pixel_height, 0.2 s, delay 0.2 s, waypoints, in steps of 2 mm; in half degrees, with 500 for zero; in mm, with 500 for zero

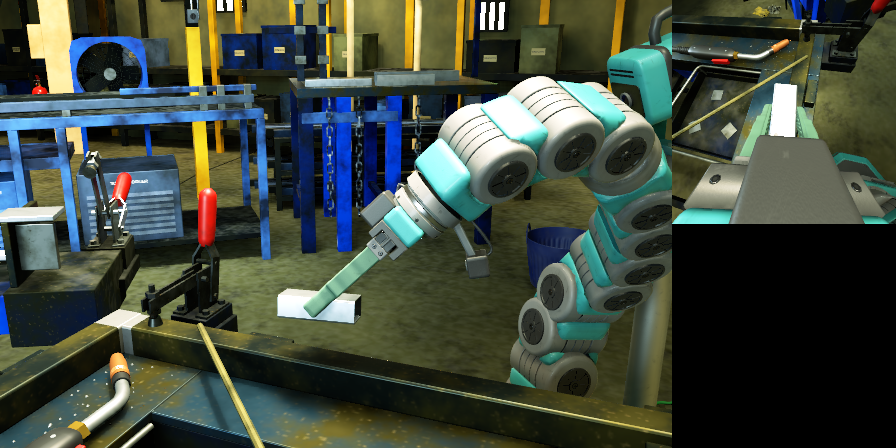R -18 285 668, -71 70 7, 25 16 96, 34. Camera 1235, 0 28 96, 100 1 0

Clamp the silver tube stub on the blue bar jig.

R311266475503497500466
